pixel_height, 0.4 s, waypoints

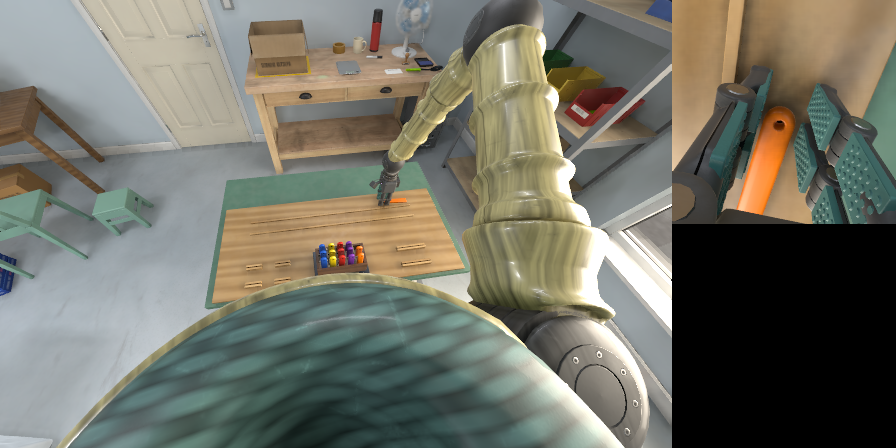R 223 822 682, 0 100 0, -7 0 100, 28. Base. Head -15 57. Camera 855, 0 84 55, 100 0 0

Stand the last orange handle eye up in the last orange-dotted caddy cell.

R382199028500500500500 B500500500
